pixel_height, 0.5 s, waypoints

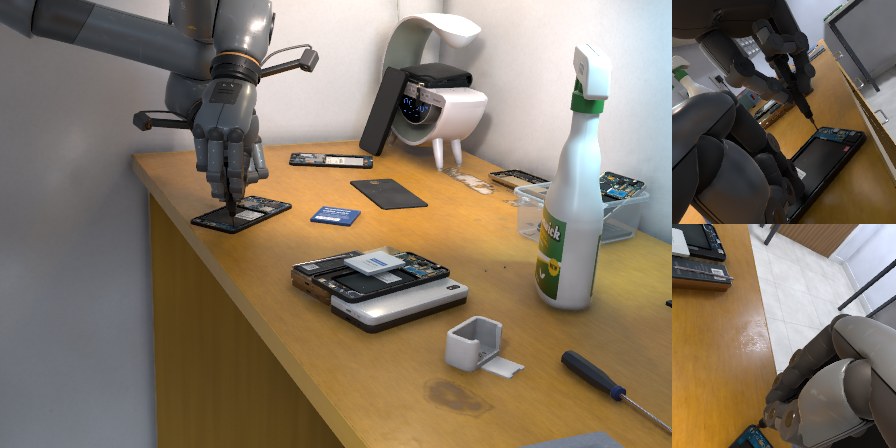R -117 316 1043, 0 100 0, -20 0 -98, 0, tips 20 40 122, 24 52 124, 6 56 124, -14 43 56. L -122 361 1130, 26 88 -39, -48 47 74, 0, tips 23 -44 81, 23 -40 120, 6 -44 75, -13 -40 67. Base. Camera 377, 1 32 95, 100 -4 0

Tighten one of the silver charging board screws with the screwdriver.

R234186064500500500500t499519491i499492496m500485492r500500500 L236205010500500500500t500500499i500502499m500500501r500500500 B500500500
